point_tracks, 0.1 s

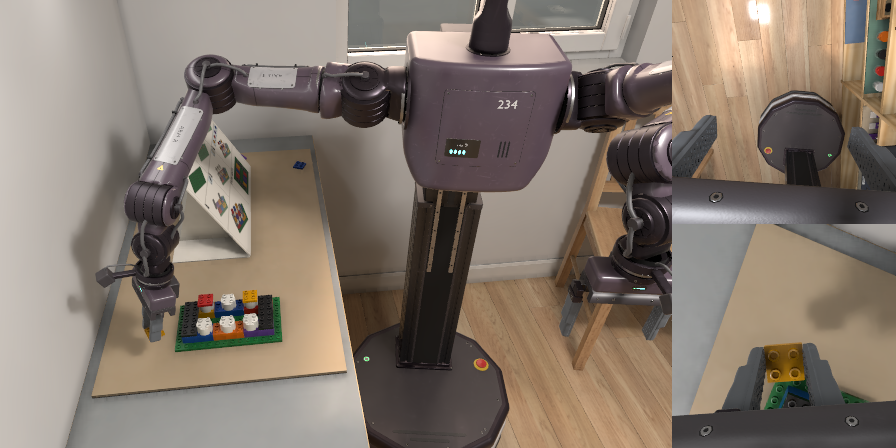R -364 207 1083, -20 85 49, -56 -51 65, 31. L 398 152 803, 0 78 62, -100 -4 4, 110. Base. Camera 1730, 0 -78 -62
0: (153.0, 279.5, 1.024)
1: (155.1, 336.2, 1.067)
2: (146.4, 319.7, 1.100)
10: (635.0, 267.2, 0.728)
11: (561.8, 325.1, 0.806)
12: (652.4, 329.2, 0.800)
base: (0.000, 0.000, 0.000)

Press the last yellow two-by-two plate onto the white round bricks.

0: (170.7, 274.9, 1.034)
1: (167.9, 325.0, 1.089)
2: (165.8, 318.0, 1.104)
10: (634.8, 267.1, 0.728)
11: (561.6, 325.1, 0.805)
12: (652.2, 329.2, 0.800)
